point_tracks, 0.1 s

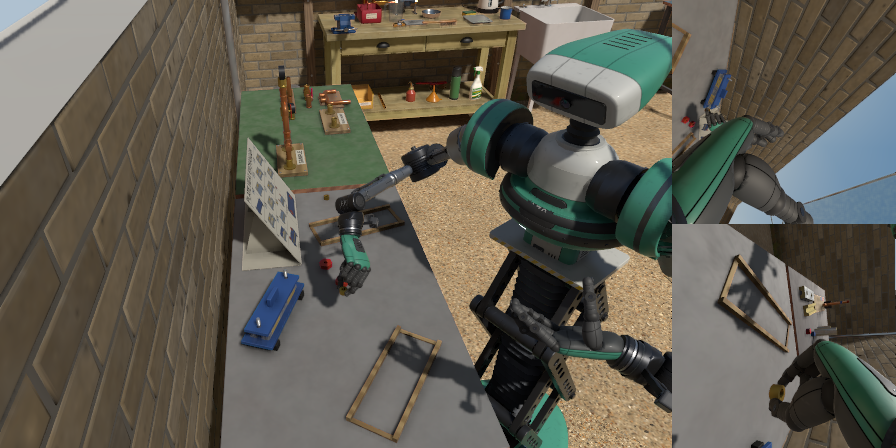R 23 167 1309, -44 87 20, 59 46 -67, 8, tips 16 30 124, 15 61 125, 7 45 62, -10 42 56, -22 42 51. L 349 119 818, -47 -88 -7, 83 -41 -39, 96, tips 15 12 123, 21 -106 124, 4 -106 125, -13 -107 122, -28 -104 102. Base. Camera 1028, -2 -81 -58
0: (364.8, 247.6, 1.285)
1: (340.6, 284.6, 1.318)
2: (347.0, 290.4, 1.300)
3: (0.016, 0.030, 0.124)
4: (0.015, 0.061, 0.125)
5: (0.007, 0.045, 0.062)
6: (-0.010, 0.042, 0.056)
7: (-0.022, 0.042, 0.051)
10: (582.7, 360.3, 0.826)
11: (587.2, 283.5, 0.795)
12: (516.1, 308.6, 0.840)
13: (0.015, 0.012, 0.123)
14: (0.021, -0.106, 0.124)
15: (0.004, -0.106, 0.125)
16: (-0.013, -0.107, 0.122)
17: (-0.028, -0.104, 0.102)
base: (0.000, 0.000, 0.000)

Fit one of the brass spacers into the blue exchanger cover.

0: (349.1, 250.1, 1.267)
1: (325.0, 287.4, 1.301)
2: (329.1, 291.8, 1.287)
3: (0.017, 0.046, 0.120)
4: (0.018, 0.047, 0.120)
6: (-0.010, 0.042, 0.057)
7: (-0.021, 0.041, 0.051)
10: (582.5, 360.6, 0.826)
11: (586.9, 283.8, 0.795)
12: (515.8, 308.9, 0.840)
